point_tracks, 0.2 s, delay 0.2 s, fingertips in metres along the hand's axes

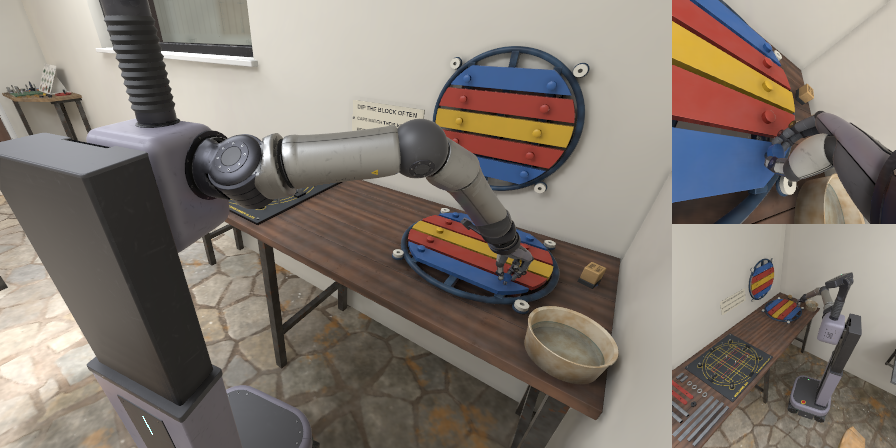R 424 127 814, 1 86 51, 97 -12 20, 16, tips 13 24 104, 20 51 106, 6 52 106, -8 36 48. Base. Camera 594, 0 -86 -51
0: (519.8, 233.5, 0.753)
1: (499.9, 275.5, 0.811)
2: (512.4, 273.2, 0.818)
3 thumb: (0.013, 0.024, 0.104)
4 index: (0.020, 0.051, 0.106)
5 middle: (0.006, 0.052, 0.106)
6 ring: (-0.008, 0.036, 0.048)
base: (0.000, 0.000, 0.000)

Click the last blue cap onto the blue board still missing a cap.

0: (518.5, 237.5, 0.758)
1: (501.4, 278.5, 0.818)
2: (508.6, 277.2, 0.822)
3 thumb: (0.013, 0.027, 0.104)
4 index: (0.020, 0.048, 0.105)
5 middle: (0.006, 0.049, 0.105)
6 ring: (-0.008, 0.035, 0.050)
